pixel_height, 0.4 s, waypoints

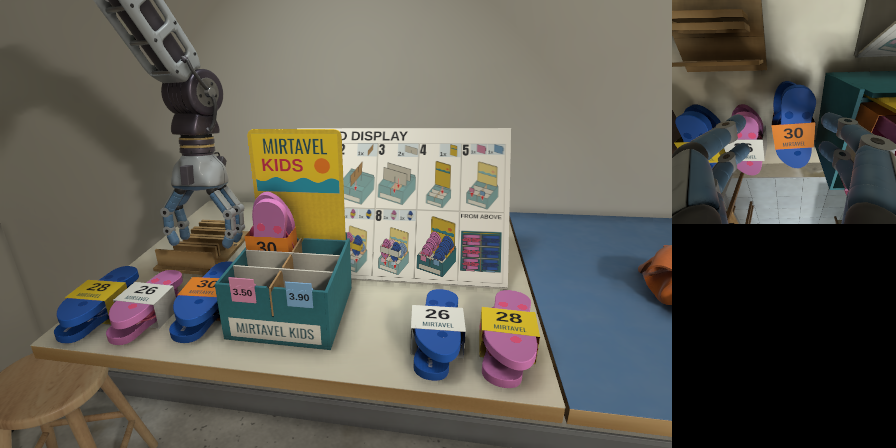R -253 357 772, -3 99 -16, 98 -1 -20, 84, tips 19 -50 147, 18 50 146, -18 50 146, -18 -50 146. Base. Camera 475, -2 41 91, 100 4 0

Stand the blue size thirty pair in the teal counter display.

R216270048500500500501t500500500i500501500m500500500r500499500 B500500500
